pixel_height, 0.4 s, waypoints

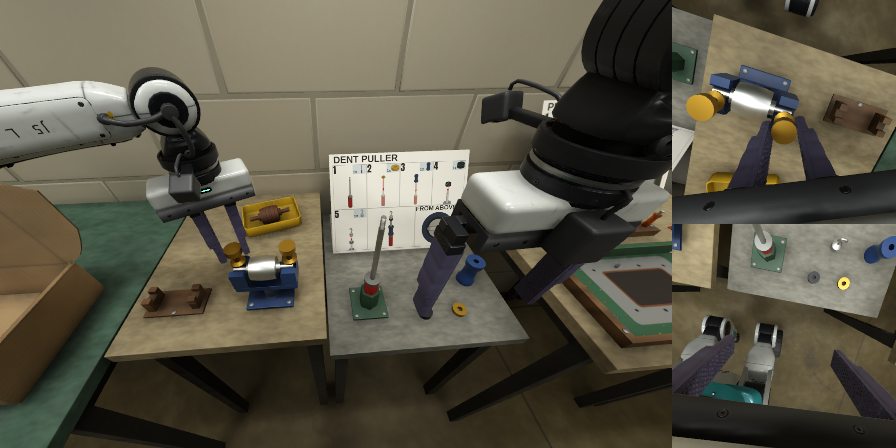R 174 261 149, 0 100 0, 99 0 12, 128. L -195 338 288, 0 100 0, -86 0 -50, 31. Base. Camera 475, 0 68 73, 100 0 0

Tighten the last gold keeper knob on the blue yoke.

R475295213 L233249137500610500487 B500500500
